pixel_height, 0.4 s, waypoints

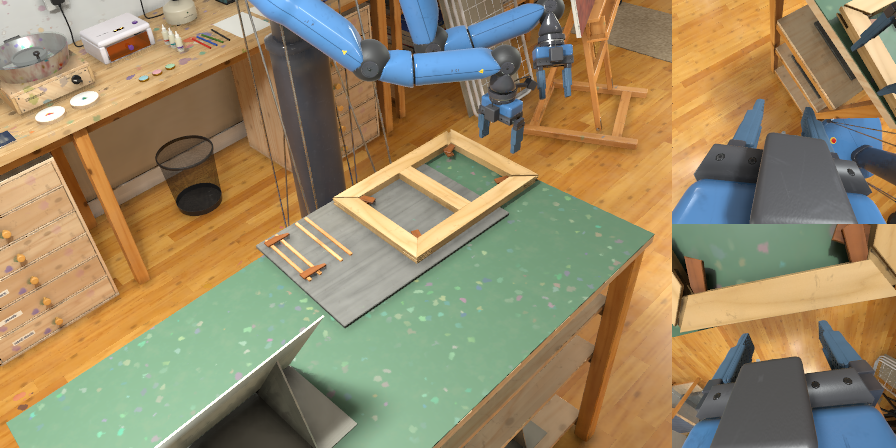R 317 978 1409, 0 100 1, -62 0 79, 94. L 484 933 1534, -1 79 -62, -100 0 1, 55. Base. Camera 1028, -7 65 75, 99 11 0

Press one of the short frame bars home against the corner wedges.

R494149024500500500500 L554093095 B500500500
